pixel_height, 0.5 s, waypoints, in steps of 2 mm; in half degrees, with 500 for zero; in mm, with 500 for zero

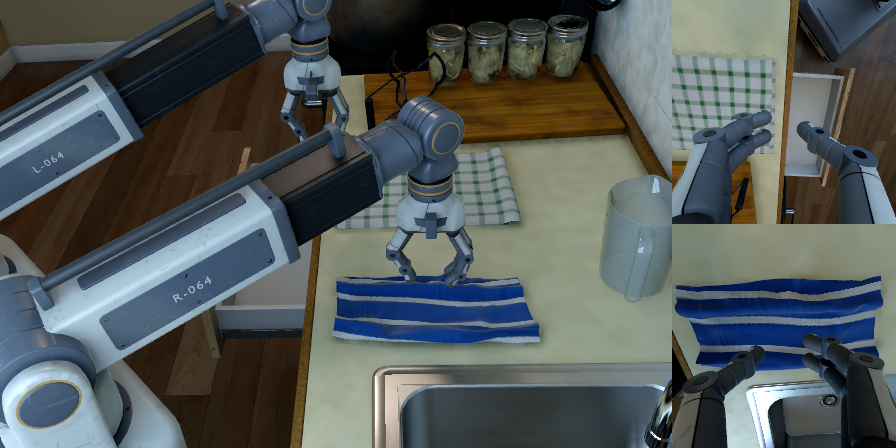R 92 700 772, 2 100 0, 100 -2 -7, 40, tips 0 -29 145, 12 28 146, -12 27 147. L -73 625 1057, 0 100 -1, -100 0 3, 26, tips 0 23 145, 12 -21 147, -12 -21 146. Camera 1693, -4 61 79, 100 7 0

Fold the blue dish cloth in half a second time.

R430283486500499500501t500501500i500500500m500500500 L317134534500500500499t500500500i500500501m500500500
